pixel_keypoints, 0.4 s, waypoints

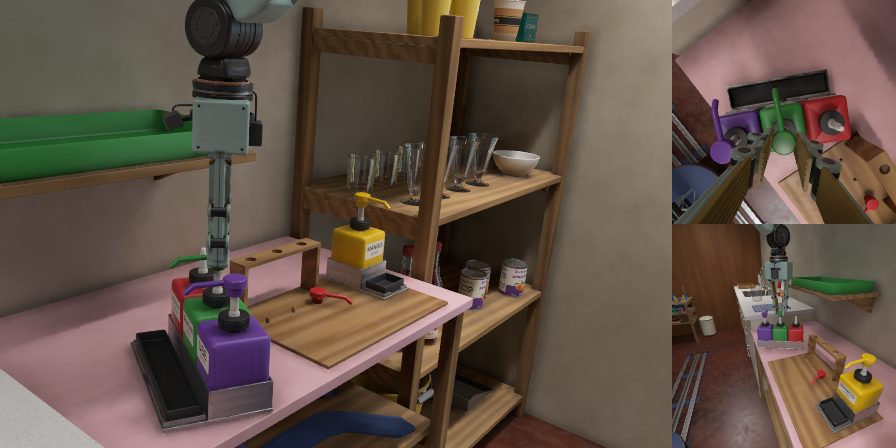R -188 37 1050, -8 95 29, -13 -30 94, 33. Base. Camera 580, 7 -95 -29

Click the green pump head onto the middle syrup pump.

R383434503382545518382539488 B500500500
